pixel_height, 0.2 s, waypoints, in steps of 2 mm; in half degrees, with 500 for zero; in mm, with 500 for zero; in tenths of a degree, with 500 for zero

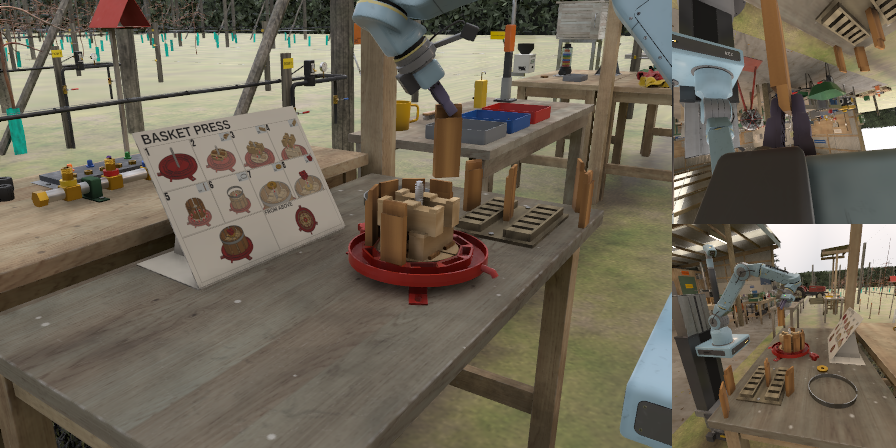R 187 145 1021, 58 81 9, -14 -1 99, 8. Base. Camera 1256, 0 32 95, 100 1 0

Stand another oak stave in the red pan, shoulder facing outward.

R434117550499512501492 B500500500
